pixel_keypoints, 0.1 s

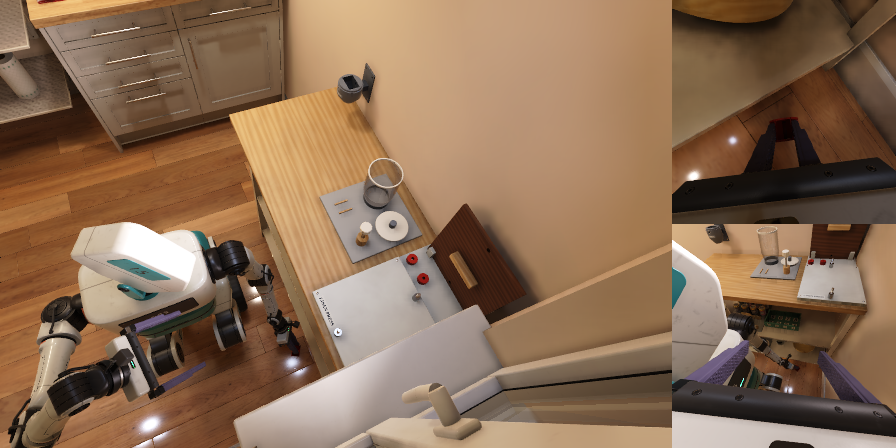R -364 284 930, 48 -11 87, 50 85 -17, 128. L -197 607 1876, 31 74 60, -4 64 -76, 29. Base. Camera 2012, 10 -44 -89

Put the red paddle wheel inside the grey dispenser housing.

L450662499459687501460678496 B500500500
